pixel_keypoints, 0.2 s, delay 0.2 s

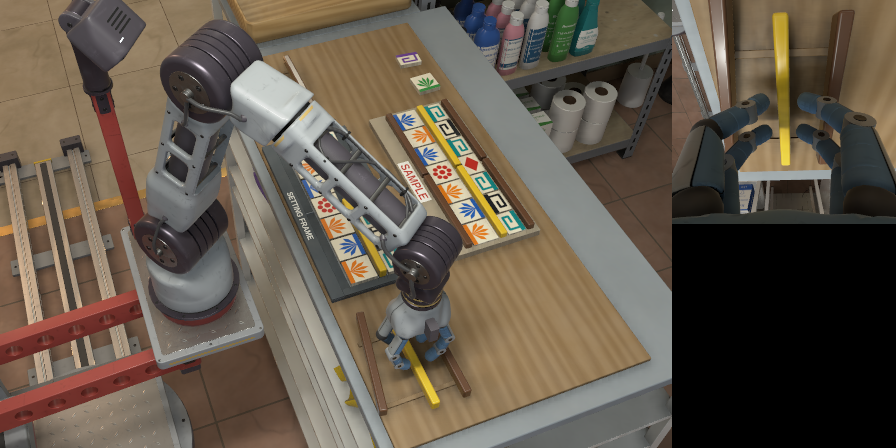R 124 200 1283, 0 64 77, 94 -27 23, 26, tips 18 -21 147, 18 21 147, -18 21 147, -18 -21 147. Base. Camera 1165, 0 -64 -77

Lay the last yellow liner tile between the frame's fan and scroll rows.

R581629509565697509585685508t500506500i500495500m500495500r500505500 B500500500
